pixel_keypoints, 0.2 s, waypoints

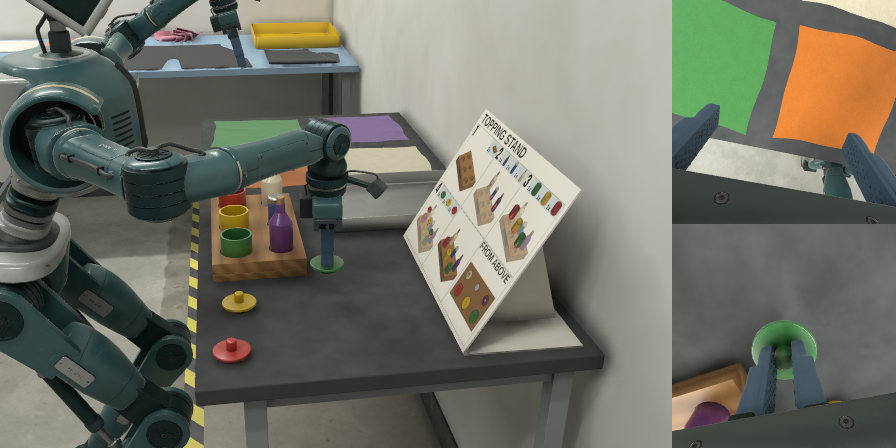R -15 54 1267, 0 90 43, 3 43 -90, 15. L -243 -424 1884, 24 87 43, 16 40 -90, 110. Base. Camera 1448, 1 -91 -41

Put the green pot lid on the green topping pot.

R451408486453504482453512492 L390180500405258500403242500 B500500500
